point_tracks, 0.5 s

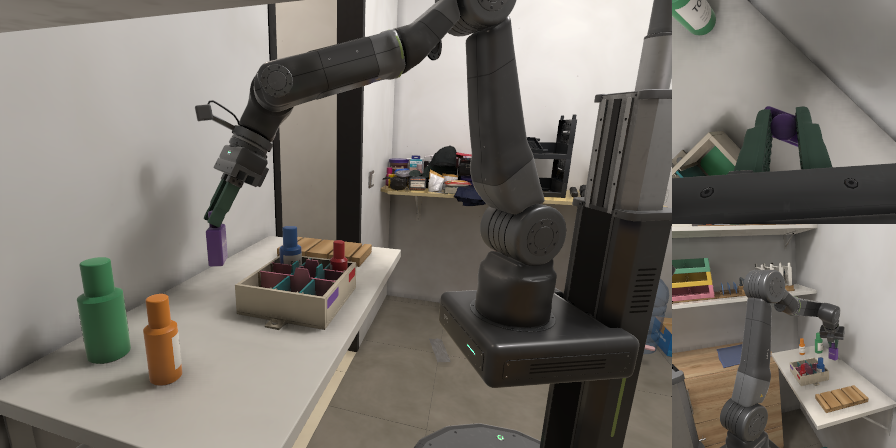R -203 -12 650, -43 90 -3, -50 -21 84, 19. Camera 284, 0 -97 -25
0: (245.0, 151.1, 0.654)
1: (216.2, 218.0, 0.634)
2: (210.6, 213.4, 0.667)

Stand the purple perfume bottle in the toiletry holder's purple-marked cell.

0: (307.2, 134.2, 0.581)
1: (270.4, 206.2, 0.582)
2: (268.9, 203.6, 0.601)
